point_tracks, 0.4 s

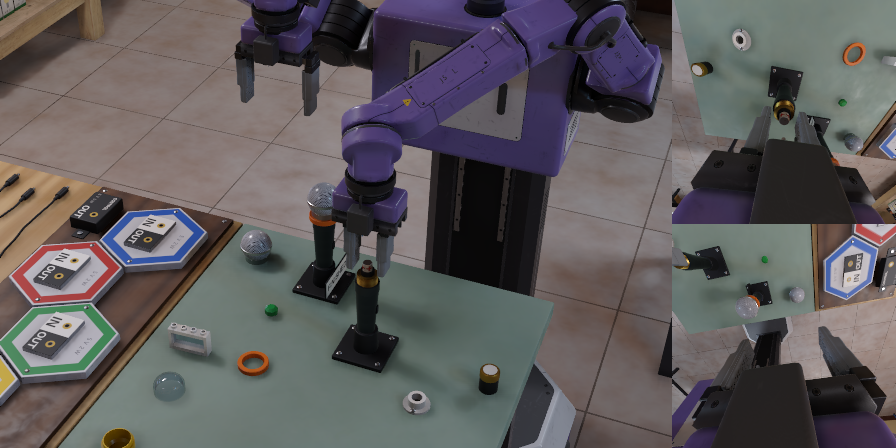R -87 -190 1625, 0 81 58, -92 -23 31, 94. L 46 53 1539, 0 81 59, -92 -23 31, 36. Camera 1118, 0 -81 -59
0: (275.2, 24.5, 1.555)
1: (312.0, 104.7, 1.608)
2: (243.7, 90.3, 1.643)
10: (369.1, 190.9, 1.469)
11: (349.1, 255.5, 1.548)
12: (385.6, 265.0, 1.530)

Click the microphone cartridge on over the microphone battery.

0: (275.4, 24.4, 1.555)
1: (312.2, 104.6, 1.608)
2: (243.9, 90.2, 1.643)
10: (382.9, 169.1, 1.438)
11: (361.6, 234.8, 1.520)
12: (399.4, 247.0, 1.497)
